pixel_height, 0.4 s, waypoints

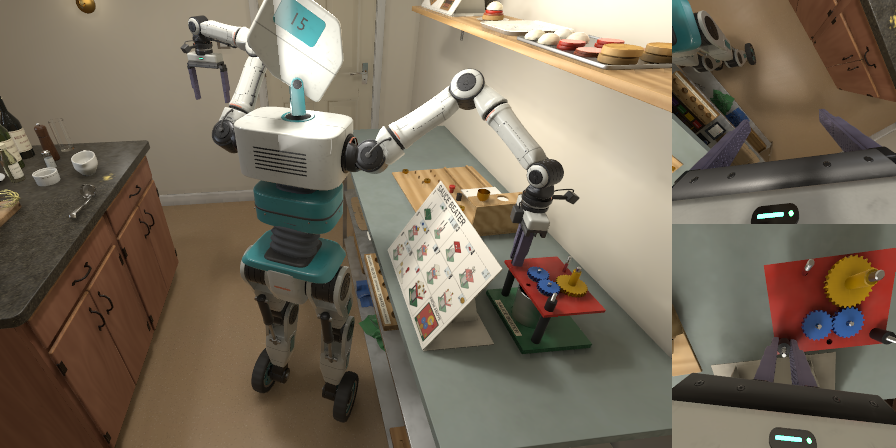R 493 681 828, 0 100 0, -16 0 -99, 20. L -495 451 1562, 0 100 0, -94 0 35, 128. Base. Camera 835, 0 56 83, 100 1 0

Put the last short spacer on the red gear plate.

R516256158500500500512 L212097384 B500500500
